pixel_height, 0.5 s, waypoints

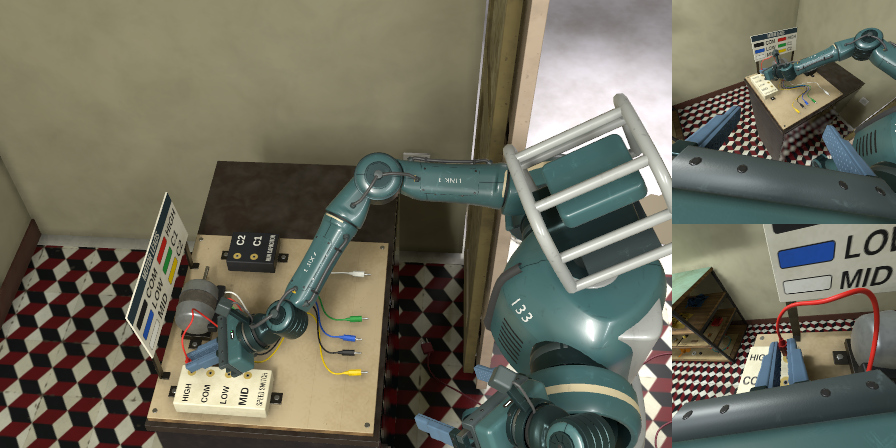R -336 1328 828, -88 47 -10, -11 -1 99, 10. L 108 1026 570, -61 52 59, 73 11 67, 110. Base. Camera 1398, -4 75 66, 100 5 0

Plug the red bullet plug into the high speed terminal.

R194363062500500500490 L454397372 B500500500
